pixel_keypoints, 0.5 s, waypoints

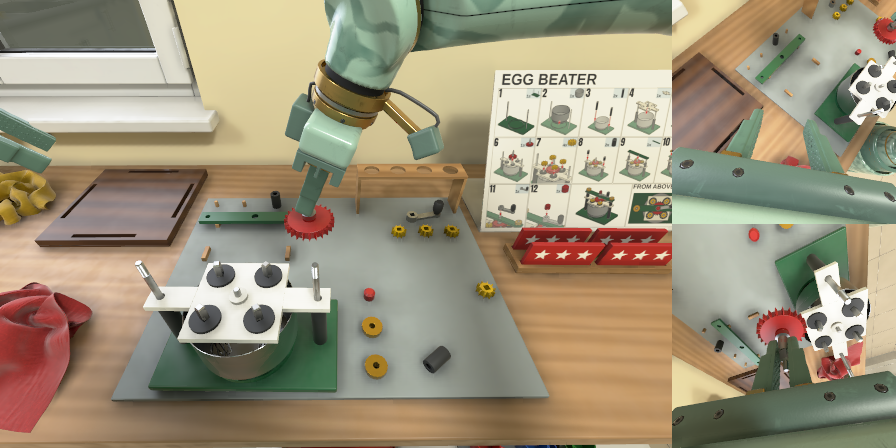R -33 -29 379, -34 66 67, -19 65 -73, 11. L -366 -91 385, 53 39 75, 48 59 -65, 50. Base. Head 0 42. Camera 1279, 0 -74 -67

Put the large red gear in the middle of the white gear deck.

R429395236411532290402555301 L097280499 B500500500
